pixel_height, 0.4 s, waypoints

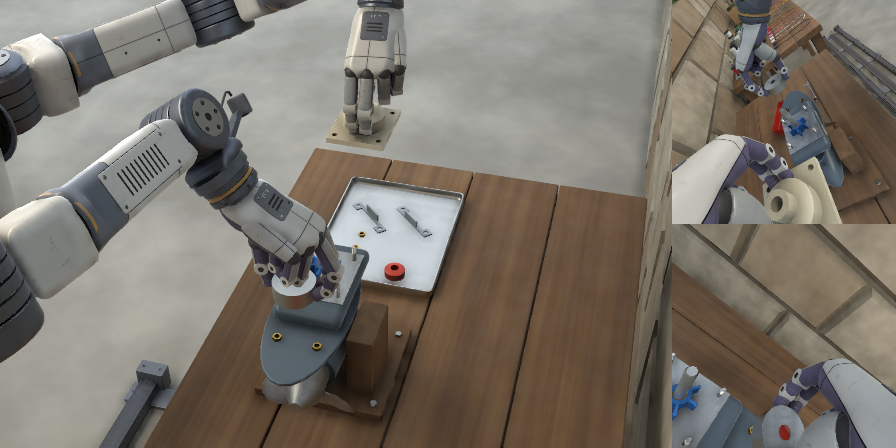R -66 738 829, 0 100 0, 96 0 -30, 44, tips 15 17 124, 24 75 125, 6 76 125, -10 42 56, -22 42 51. L 19 689 1107, 0 100 0, 16 0 99, 51, tips 15 -13 124, 24 -78 125, 6 -79 125, -10 -43 56, -22 -42 51. Base. Camera 1012, -2 62 78, 100 3 0

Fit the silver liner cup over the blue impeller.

R314217308500500500485t501512498i500494499m500493498r500501500l501500500 L363112323500500500485t500488499i500505500m500506499r500501500l500500500 B500500500
